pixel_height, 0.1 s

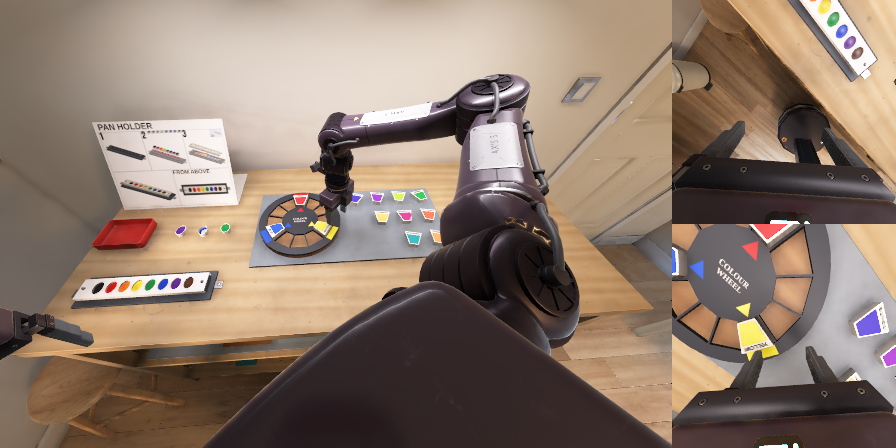R 4 544 491, 0 100 1, 61 0 79, 61. L -447 394 46, 0 100 0, 72 0 69, 110. Base. Head -44 50. Camera 621, 0 77 64, 100 0 0

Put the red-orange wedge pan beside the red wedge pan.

R354212076500488500500 L033368227500500500500 B500500500 E500500
